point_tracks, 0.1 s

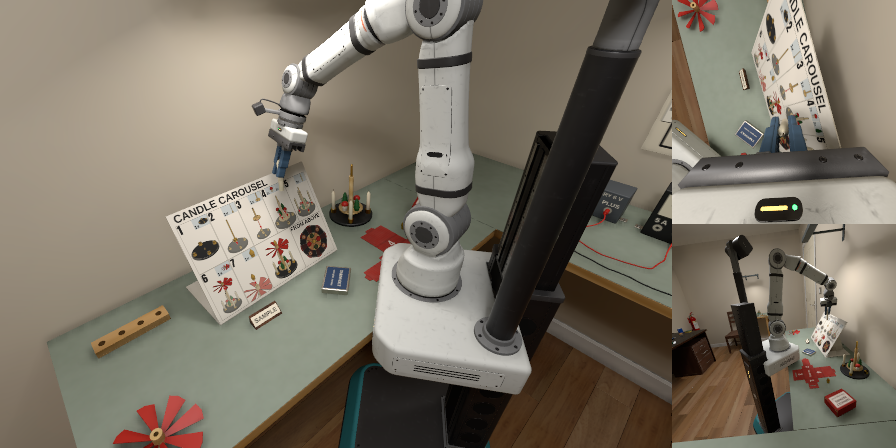R -148 -137 911, -29 88 38, -56 -47 68, 12. Base. Camera 725, -1 -82 -58
0: (288.8, 124.6, 0.866)
1: (280.6, 172.6, 0.900)
2: (275.2, 168.1, 0.922)
base: (0.000, 0.000, 0.000)

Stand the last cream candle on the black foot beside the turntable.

0: (306.2, 114.2, 0.911)
1: (297.9, 160.1, 0.947)
2: (292.7, 156.3, 0.967)
